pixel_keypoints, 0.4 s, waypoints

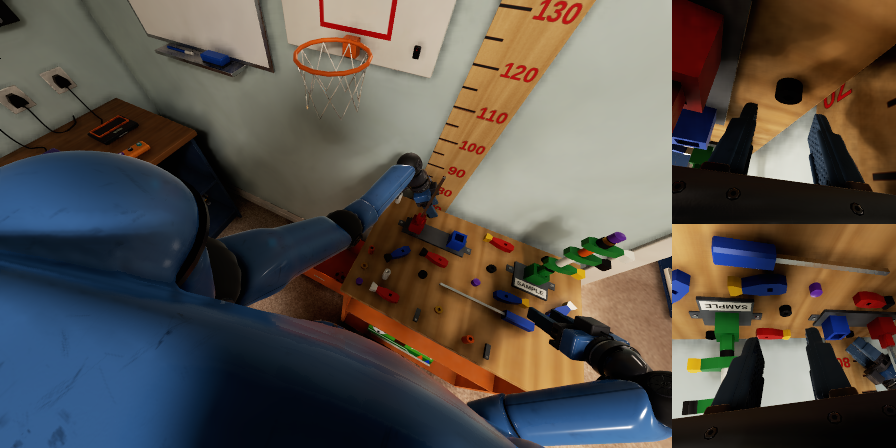R 493 217 534, 7 -14 99, -99 -9 6, 40. L 358 -58 833, 59 56 59, 26 -82 51, 48. Base. Camera 1443, 0 -53 -85

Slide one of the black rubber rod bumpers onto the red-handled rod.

R761688500 L580452536594470527593492529 B500500500
